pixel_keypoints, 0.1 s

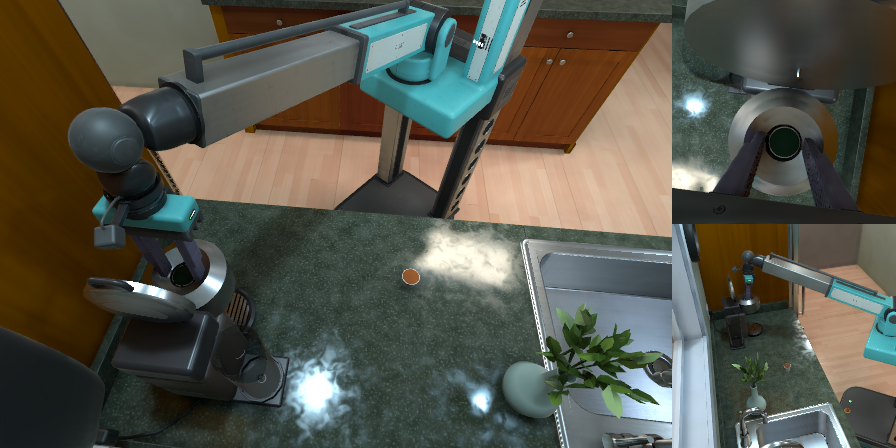R -263 79 621, 0 65 76, -99 -10 8, 50. Camera 833, -2 -56 -83

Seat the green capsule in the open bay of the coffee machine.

R321500501367572501326564501
